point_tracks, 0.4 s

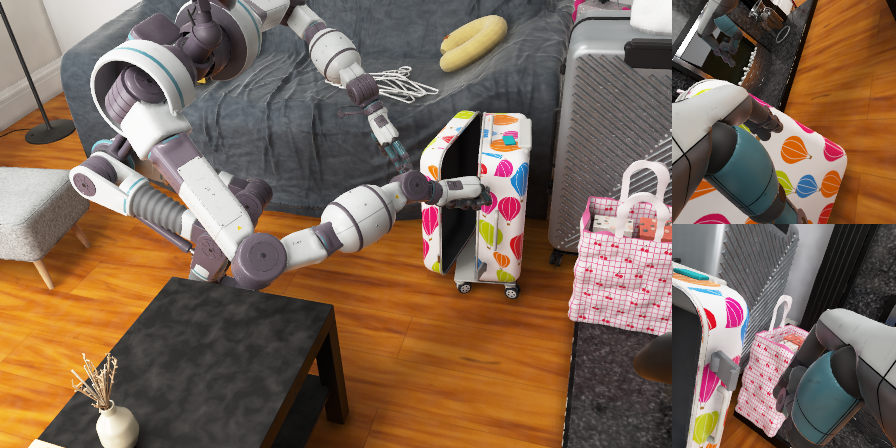R 392 -46 1799, 49 49 73, 87 -38 -33, 0, tips 30 54 100, 26 60 154, 9 54 93. L 191 -209 2116, 37 71 59, -37 -48 80, 119, tips 21 14 152, 30 -130 154, 6 -130 154. Camera 1521, -11 -81 -58
0: (460.6, 183.7, 1.712)
1: (472.2, 207.9, 1.802)
2: (478.9, 205.1, 1.796)
3: (0.030, 0.054, 0.100)
4: (0.026, 0.060, 0.154)
5: (0.009, 0.054, 0.093)
10: (381.4, 129.9, 2.045)
11: (384.2, 151.0, 2.172)
12: (402.9, 167.8, 2.061)
13: (0.021, 0.014, 0.152)
14: (0.030, -0.130, 0.154)
15: (0.006, -0.130, 0.154)

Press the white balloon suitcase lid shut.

0: (461.5, 183.5, 1.714)
1: (473.0, 207.7, 1.804)
2: (479.7, 204.9, 1.797)
3: (0.030, 0.054, 0.101)
4: (0.026, 0.059, 0.154)
10: (381.9, 131.6, 2.048)
11: (384.1, 153.9, 2.173)
12: (404.6, 168.7, 2.061)
13: (0.021, 0.013, 0.152)
